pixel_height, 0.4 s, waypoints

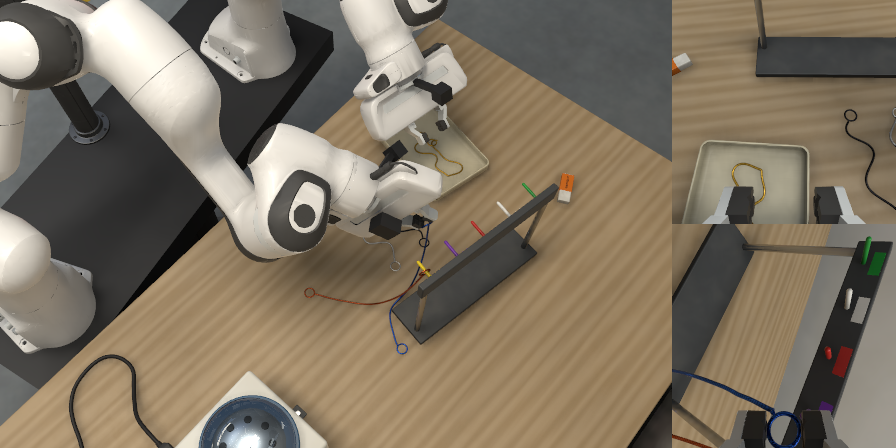R 99 949 491, 83 54 -15, 53 -84 -7, 19. L 133 1012 698, 47 64 -61, -79 0 -61, 33. Camera 1162, -3 89 45, 100 4 0

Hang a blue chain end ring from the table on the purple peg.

R431224213498494501494 L431129150
